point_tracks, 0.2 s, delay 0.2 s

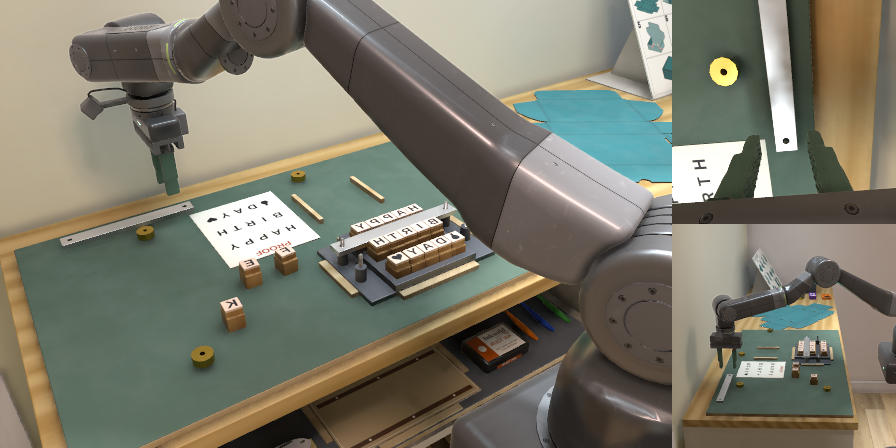R -275 -70 999, 3 85 52, -51 -43 74, 39. Base. Camera 528, -3 -85 -52
0: (152.5, 110.4, 0.936)
1: (172.2, 187.3, 0.977)
2: (161.1, 173.4, 1.021)
base: (0.000, 0.000, 0.000)

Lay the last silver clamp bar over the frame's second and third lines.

0: (157.2, 134.0, 0.957)
1: (176.2, 208.4, 0.997)
2: (165.2, 193.9, 1.041)
